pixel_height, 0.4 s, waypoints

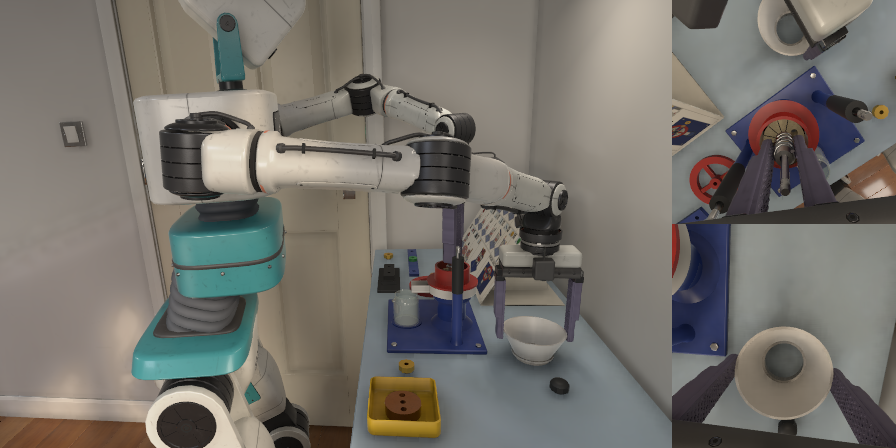R 348 442 748, 0 100 0, 98 0 -19, 111. L 227 328 879, 0 100 0, -57 0 -82, 25. Base. Camera 495, -2 27 96, 100 6 0

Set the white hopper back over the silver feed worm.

R532331053500500500490 L452254166500500500521
